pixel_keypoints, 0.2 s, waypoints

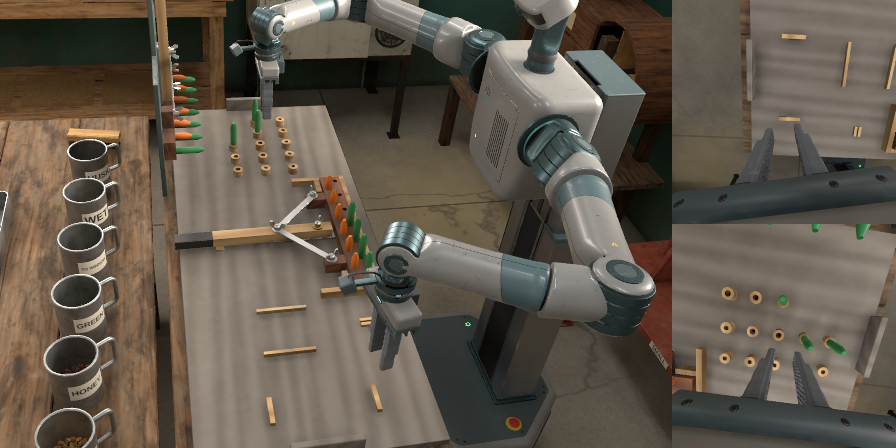R -194 -314 2018, -8 77 64, -21 -64 74, 30. L 82 237 1325, -8 76 65, -39 -62 68, 34. Base. Camera 1204, 8 -76 -64

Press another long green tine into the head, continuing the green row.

R422263516423327516420313515 L552625500537676500550709500 B500500500
